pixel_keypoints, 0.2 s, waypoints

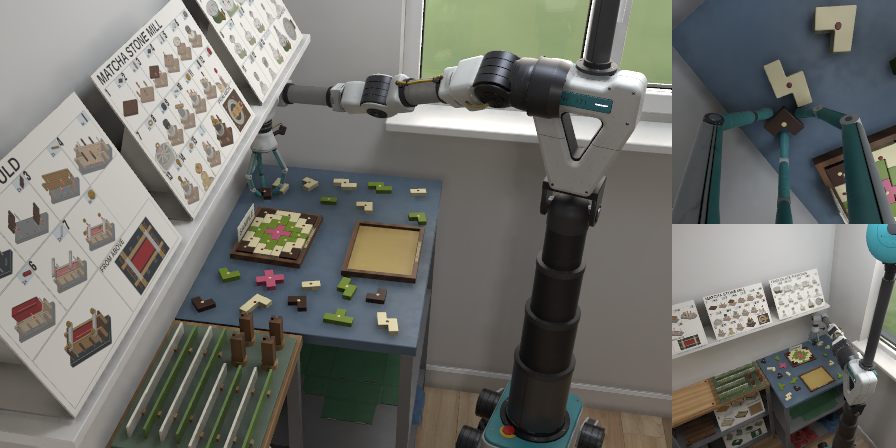R -210 -101 2520, 0 84 55, 32 52 -79, 40, tips 0 -26 200, 23 13 199, -23 13 199. Base. Camera 2198, 0 -83 -55

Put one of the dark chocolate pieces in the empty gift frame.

R427395500t500501500i500500500m500500500 B500500500
